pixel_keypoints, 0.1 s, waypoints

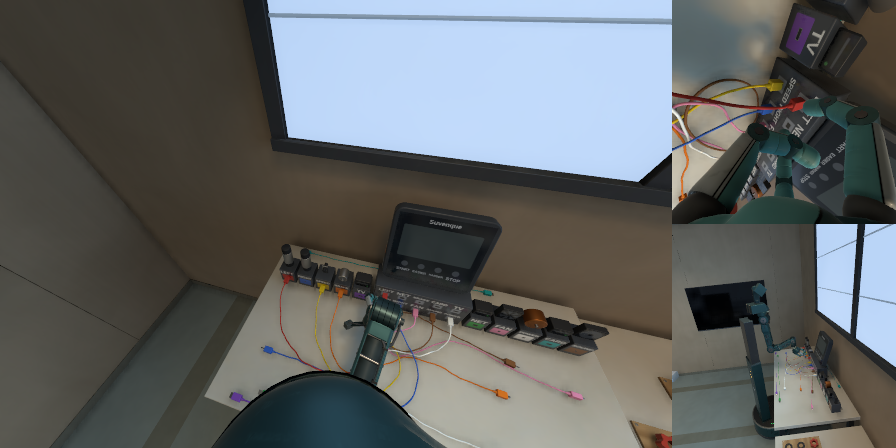R 155 282 746, 28 3 96, 33 -94 -7, 43, tips 0 30 107, 29 17 148, -23 13 151. Base. Head -8 45. Camera 848, 0 -70 -71

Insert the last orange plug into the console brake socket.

R541664466545649468552628463t500500499i493496504m500500501 B500500500
